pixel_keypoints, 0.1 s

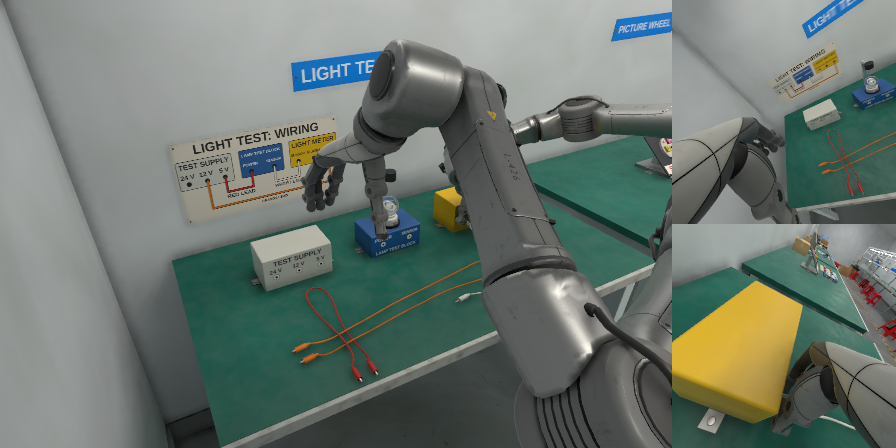R 411 -1 1394, -15 81 56, 95 -4 31, 0, tips 18 39 121, 19 61 124, 7 48 68, -11 46 60. L 25 -16 647, 4 85 52, 68 36 -64, 104, tips 9 10 133, 25 -112 135, 7 -113 135, -11 -113 131. Base. Camera 777, -4 -85 -52

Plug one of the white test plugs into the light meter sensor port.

R642451502626499501632499501t500500500i500500499m500500500r500499501 L513365503547504503488462502 B500500500
